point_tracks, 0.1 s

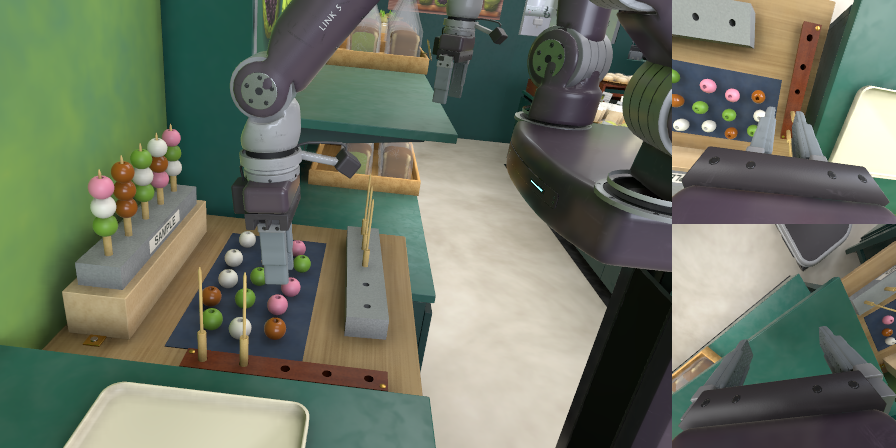R 244 -283 1111, -9 90 42, -50 32 -80, 94. L -71 54 640, 2 91 42, -8 42 -90, 26. Base. Camera 450, 9 -90 -42
0: (457.5, 35.2, 1.061)
1: (455.1, 90.4, 1.157)
2: (438.2, 96.6, 1.065)
10: (271.4, 175.4, 0.589)
11: (274.7, 275.3, 0.619)
12: (281.3, 257.0, 0.660)
base: (0.000, 0.000, 0.000)

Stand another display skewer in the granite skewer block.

0: (457.4, 35.2, 1.061)
1: (455.0, 90.4, 1.157)
2: (438.1, 96.6, 1.065)
10: (267.2, 206.5, 0.578)
11: (270.6, 307.0, 0.607)
12: (277.6, 286.6, 0.649)
